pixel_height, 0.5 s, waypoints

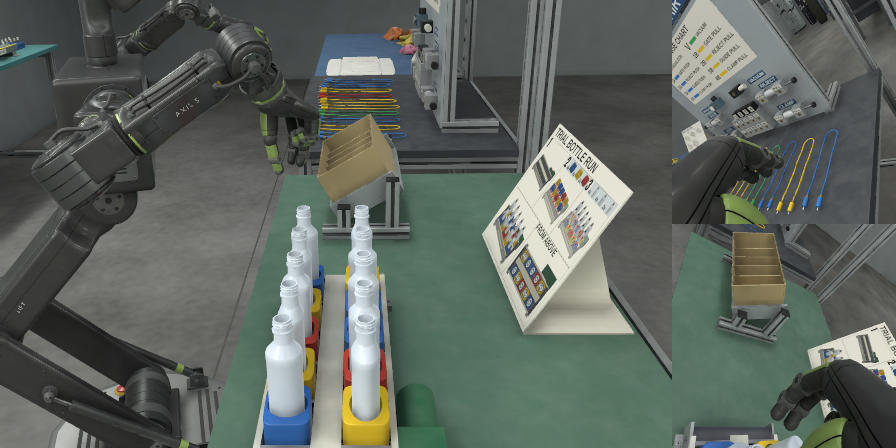R -87 346 1076, 2 100 2, 52 -2 85, 32, tips 14 23 124, 24 70 125, 7 70 126, -10 40 66, -22 39 59. L -243 317 1932, 26 95 17, -79 32 -52, 96, tips 15 12 123, 21 -106 124, 4 -106 125, -13 -107 122, -28 -104 102. Base. Camera 654, -1 39 92, 100 2 0

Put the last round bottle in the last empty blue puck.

done
